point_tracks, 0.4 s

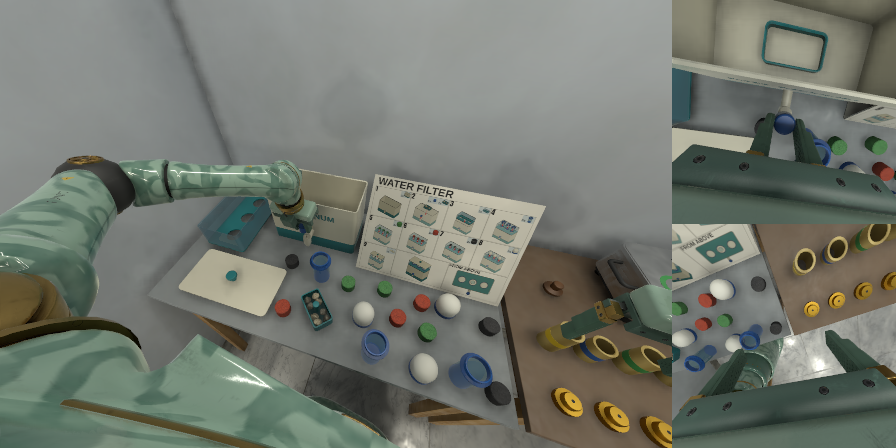R 421 184 333, 0 67 74, 91 30 -27, 110. L -97 9 659, 10 48 87, 94 25 -24, 27. Base. Head 24 48. Camera 641, 0 -67 -74
0: (721.9, 318.1, 0.244)
1: (566.1, 328.0, 0.350)
2: (676.5, 367.6, 0.315)
10: (291.0, 203.2, 0.555)
11: (309.1, 227.9, 0.654)
12: (294.8, 223.9, 0.665)
base: (0.000, 0.000, 0.000)
head: (0.417, 0.837)

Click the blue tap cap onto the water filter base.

0: (722.5, 318.4, 0.243)
1: (566.3, 328.3, 0.350)
2: (676.9, 367.9, 0.315)
10: (294.8, 207.0, 0.563)
11: (308.0, 229.7, 0.665)
12: (302.0, 228.0, 0.670)
